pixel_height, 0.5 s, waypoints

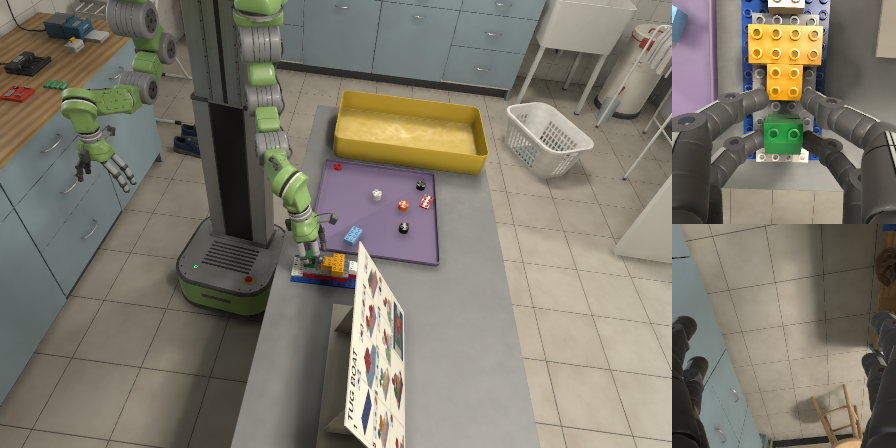R -609 937 1047, 0 100 0, 97 0 -24, 126, tips 18 -74 147, 18 74 147, -18 74 147, -18 -74 147. L 24 966 826, 30 95 -3, -9 0 -100, 23, tips 18 19 147, 18 -19 147, -18 -21 147, -18 21 147. Base. Camera 1044, 6 71 70, 100 -8 0

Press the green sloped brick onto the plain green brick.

R105178107 L315256064500500500501t500500499i500500500m500525490r500477491 B500500500
